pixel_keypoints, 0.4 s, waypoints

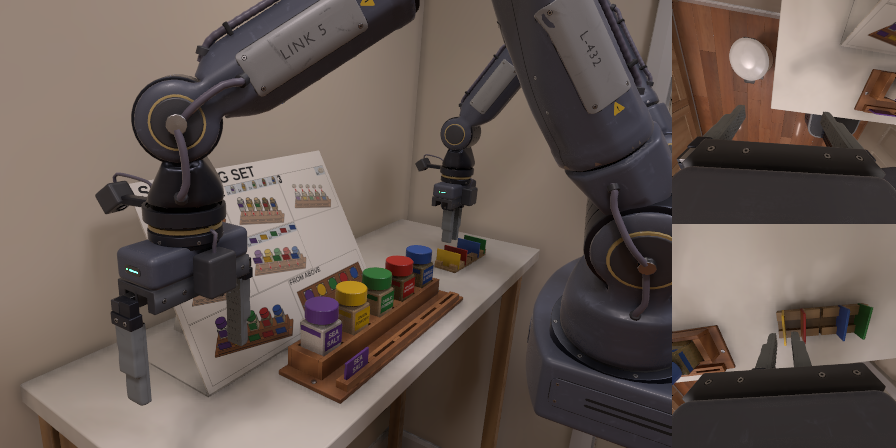R 250 25 1129, -3 95 29, 63 -21 75, 20. L -135 126 488, -3 96 29, 54 -23 81, 110. Base. Camera 427, 3 -96 -29

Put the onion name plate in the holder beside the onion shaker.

R617460509 L352518500404656500299747500 B500500500
